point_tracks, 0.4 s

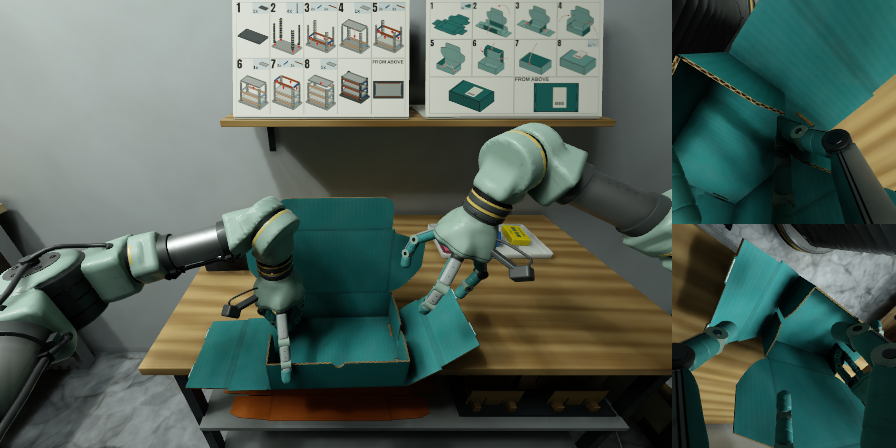R 164 106 493, -32 80 51, -95 -23 -23, 104, tips 0 -60 147, 51 30 146, -52 30 147. L -102 206 567, 1 85 52, -96 -15 25, 69, tips 0 6 145, 98 -53 128, -7 -6 147. Base. Head 0 31. Camera 519, 0 -86 -52
0: (468.8, 229.3, 0.432)
1: (460.7, 290.7, 0.507)
2: (398.2, 277.8, 0.478)
3: (0.000, -0.060, 0.147)
4: (0.051, 0.030, 0.146)
5: (-0.052, 0.030, 0.147)
10: (277.0, 281.6, 0.505)
11: (263.9, 321.4, 0.579)
12: (304.5, 332.1, 0.556)
13: (0.000, 0.006, 0.145)
14: (0.098, -0.053, 0.128)
15: (-0.007, -0.006, 0.147)
base: (0.000, 0.000, 0.000)
head: (-0.002, 0.540)

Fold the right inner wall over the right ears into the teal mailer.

0: (540.0, 256.7, 0.470)
1: (495.6, 310.5, 0.541)
2: (457.4, 279.7, 0.493)
4: (0.052, 0.030, 0.146)
5: (-0.053, 0.030, 0.147)
10: (277.4, 283.5, 0.507)
11: (267.4, 322.9, 0.580)
12: (301.0, 332.2, 0.562)
13: (0.000, 0.000, 0.142)
14: (0.096, -0.053, 0.130)
15: (0.000, 0.001, 0.143)
head: (0.001, 0.543)
